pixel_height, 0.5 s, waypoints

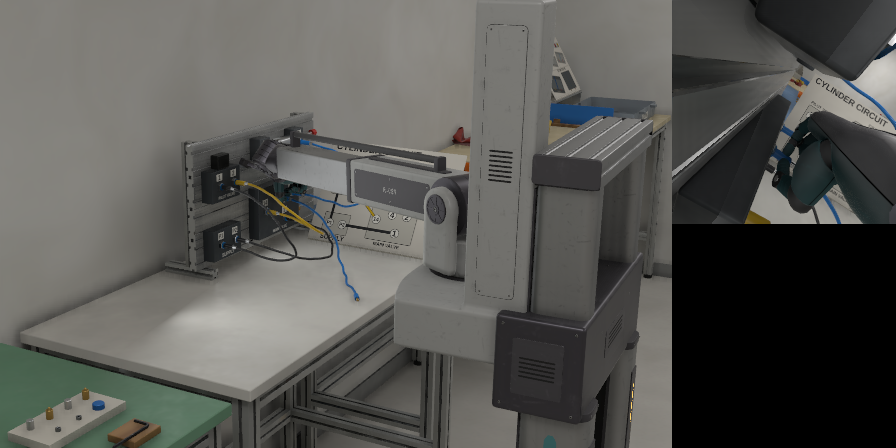R -130 668 2619, -2 95 31, 48 -27 84, 0, tips 17 38 104, 19 57 103, 7 33 70, -8 29 64, -17 31 56. Base. Camera 809, 0 27 96, 100 0 0

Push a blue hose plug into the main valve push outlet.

R287201140500500500501t499493501i499506501m500500501r501500500l500500501 B500500500
